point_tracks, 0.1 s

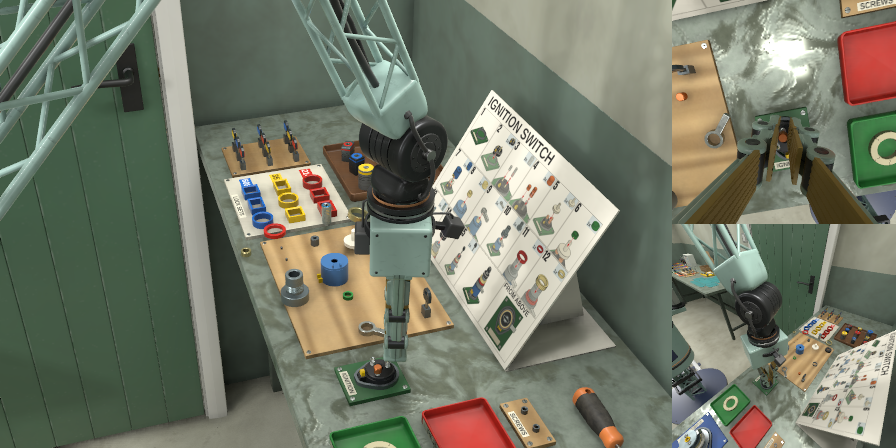R 88 176 1319, 1 84 55, -4 55 -84, 11. Base. Camera 938, -2 -83 -55
0: (396.8, 277.0, 1.254)
1: (394.1, 335.2, 1.332)
2: (394.5, 349.2, 1.306)
base: (0.000, 0.000, 0.000)

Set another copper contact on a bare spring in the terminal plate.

0: (396.4, 278.1, 1.254)
1: (394.9, 336.5, 1.332)
2: (395.3, 349.7, 1.308)
